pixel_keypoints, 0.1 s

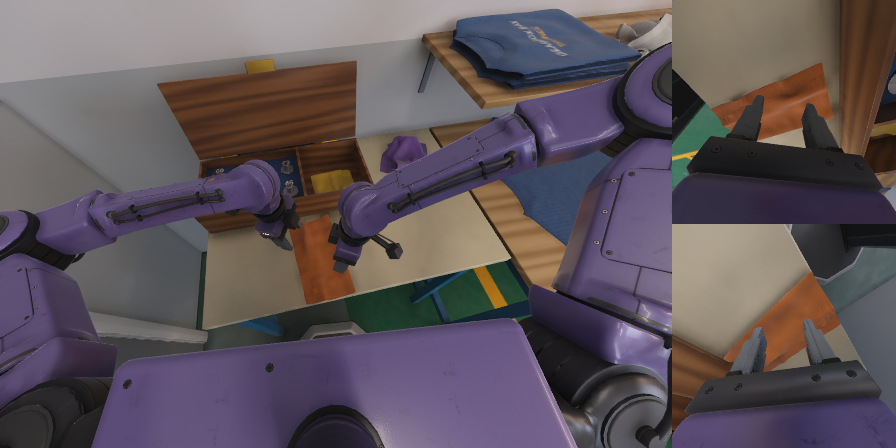R 17 82 560, -16 52 84, -27 80 -54, 53. L -116 29 586, 15 47 87, 27 -87 42, 55. Base. Head -6 60. Camera 608, 0 -50 -87

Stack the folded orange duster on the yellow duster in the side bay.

R515504519505519517503563511 L437489491458504494454544490 B500500500
